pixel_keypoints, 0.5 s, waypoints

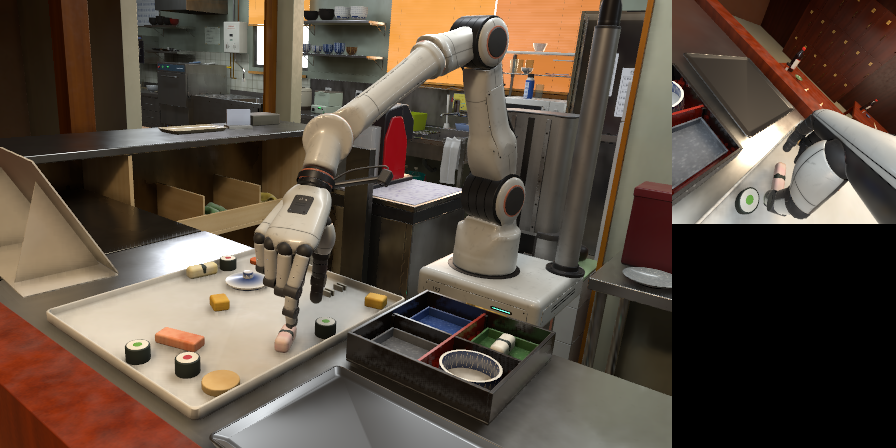R -52 133 935, -4 96 29, -36 25 -90, 51, tips 21 17 177, 21 116 178, 9 61 105, -14 57 94, -31 55 84. Base. Camera 1407, 5 -96 -28

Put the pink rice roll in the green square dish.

R447519503450610502440633503t500500500i500500500m500499499r500501500l500500500 B500500500
